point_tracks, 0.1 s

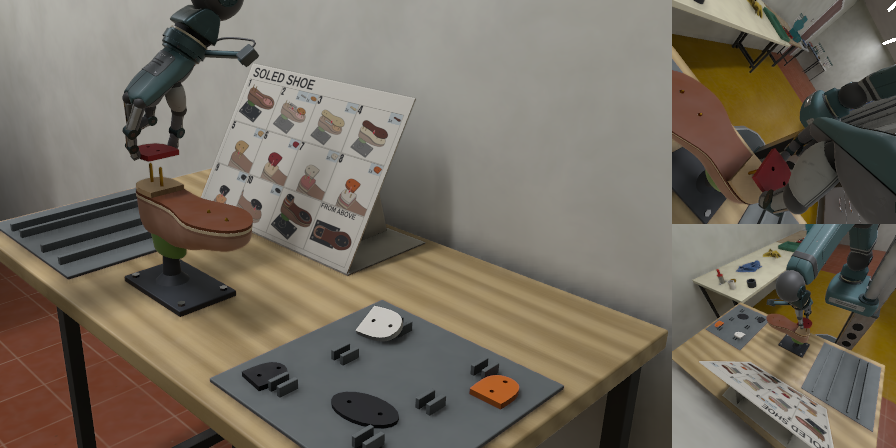R -263 -110 1107, -15 86 49, -68 27 -68, 34, tips 15 10 124, 15 73 125, 7 45 62. Base. Camera 1306, 0 -93 -37
0: (153.3, 65.5, 1.048)
1: (166.3, 142.3, 1.125)
2: (134.4, 150.2, 1.088)
3: (0.015, 0.010, 0.124)
4: (0.015, 0.073, 0.125)
5: (0.007, 0.045, 0.062)
base: (0.000, 0.000, 0.000)

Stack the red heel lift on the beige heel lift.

0: (155.7, 73.5, 1.049)
1: (164.4, 150.8, 1.121)
2: (141.6, 156.5, 1.095)
3: (0.016, 0.021, 0.123)
4: (0.016, 0.061, 0.123)
